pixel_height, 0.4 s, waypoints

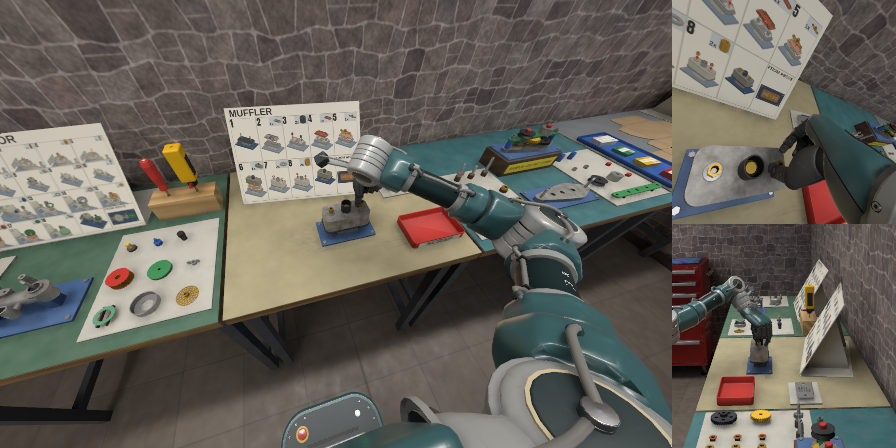R 71 435 478, -1 100 1, 23 -1 97, 10, tips 21 28 125, 16 63 125, 7 43 74, -10 40 66, -21 39 59. Base. Head -16 49. Camera 546, 0 75 66, 100 0 0

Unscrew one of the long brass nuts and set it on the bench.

R362200110500503500498t492502499i500499500m500500500r500500499l500500500 B500500499 E500500
